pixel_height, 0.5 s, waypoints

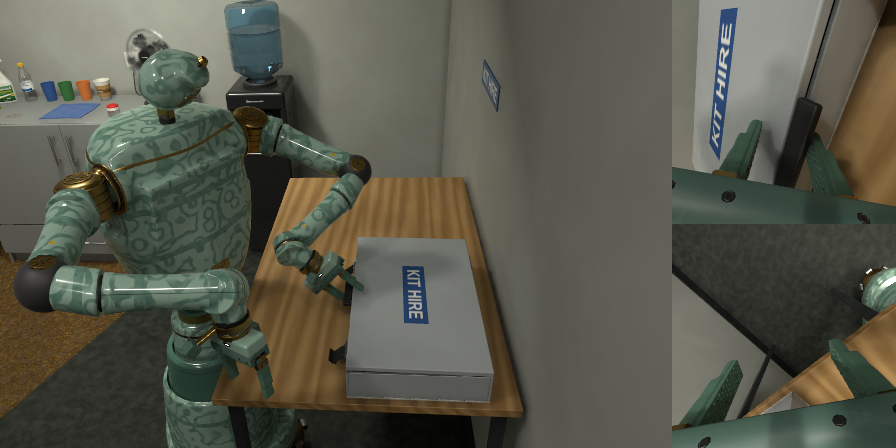R -202 782 730, 11 99 -8, -77 14 62, 90. L 2 892 1128, 75 66 -8, -66 75 5, 45. Base. Camera 997, -2 52 86, 100 5 0

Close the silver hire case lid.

R249380215 L351295095500500500499 B500500499
